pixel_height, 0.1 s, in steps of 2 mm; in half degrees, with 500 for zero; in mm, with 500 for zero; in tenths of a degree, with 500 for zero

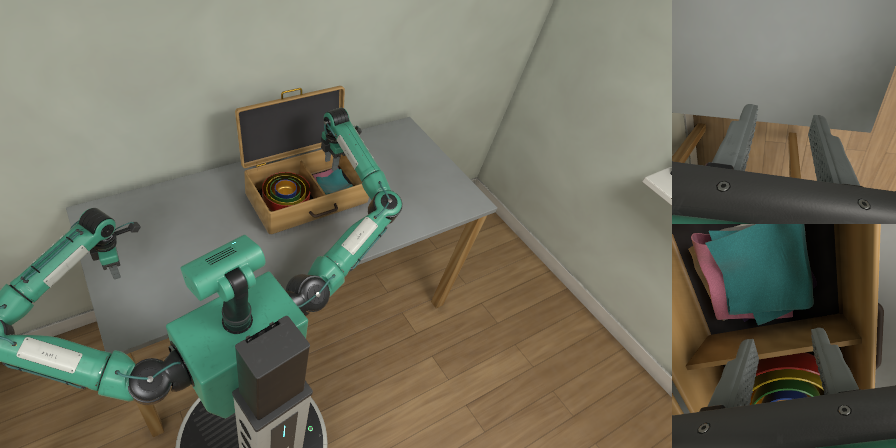R 121 1305 1468, 1 100 0, 48 -1 -88, 46. L -540 1312 916, 1 100 0, 42 0 -91, 44. Base. Camera 2293, 8 75 66, 99 -11 0

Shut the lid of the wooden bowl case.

R328159501502500501500 L114267491 B500500500
